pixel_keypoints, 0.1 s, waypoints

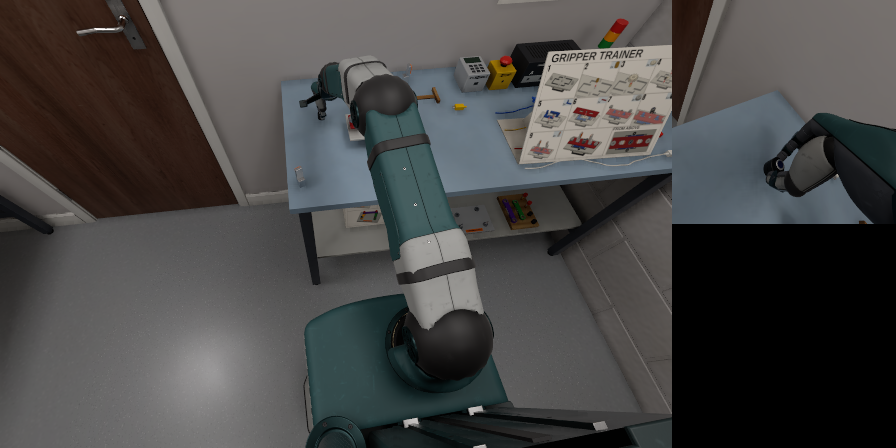R -48 -362 1012, 2 44 90, -28 -86 43, 10, tips 15 28 124, 15 61 125, 7 44 68. Base. Camera 751, 0 -49 -87

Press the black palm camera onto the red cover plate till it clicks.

R497269443498324451497318447t501514496i502487496m500500497 B500500500
